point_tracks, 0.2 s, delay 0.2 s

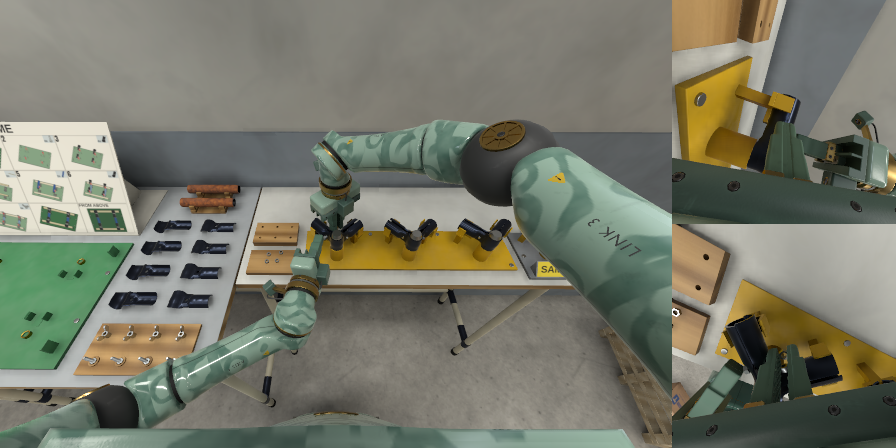R 1 3 651, 1 64 76, 77 -50 41, 9. L -43 40 625, 19 -70 69, -10 -71 -70, 0. Base. Head 0 50. Camera 585, 0 -64 -77
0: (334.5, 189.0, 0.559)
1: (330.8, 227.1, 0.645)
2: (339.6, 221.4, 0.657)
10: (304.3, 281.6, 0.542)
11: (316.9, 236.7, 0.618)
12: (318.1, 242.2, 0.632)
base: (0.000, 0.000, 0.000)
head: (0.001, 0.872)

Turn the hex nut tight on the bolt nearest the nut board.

0: (333.4, 189.9, 0.557)
1: (330.8, 227.3, 0.644)
2: (336.9, 223.4, 0.652)
10: (304.4, 283.0, 0.552)
11: (316.8, 238.7, 0.628)
12: (318.0, 244.1, 0.642)
